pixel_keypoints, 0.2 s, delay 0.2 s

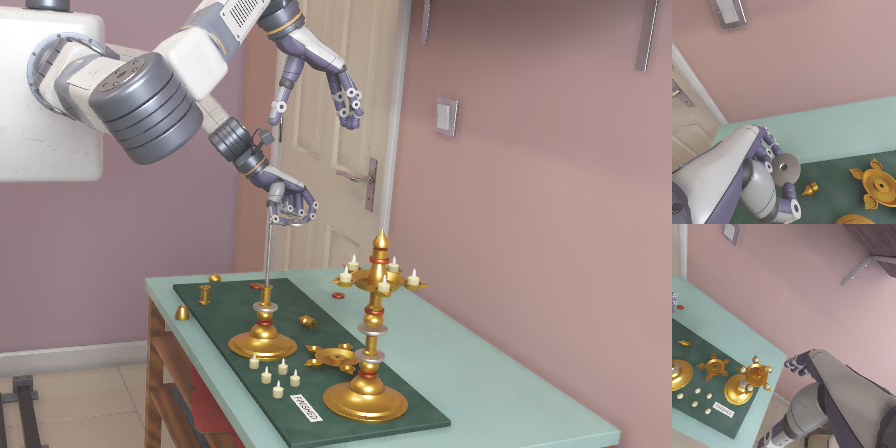R -37 -158 1225, -8 97 24, 91 -3 41, 96, tips 15 -12 123, 21 106 124, 4 106 125, -13 107 122, -28 104 102. L -84 5 1692, 20 97 -11, -79 9 -61, 26, tips 17 -19 107, 17 -75 108, 7 -45 62, -10 -43 56, -22 -42 51. Base. Camera 1440, 8 -97 -24

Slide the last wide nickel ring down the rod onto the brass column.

R481220500 L440393447440483447454482439t501489497i502512496m500500500r500500500l501501500 B500500500
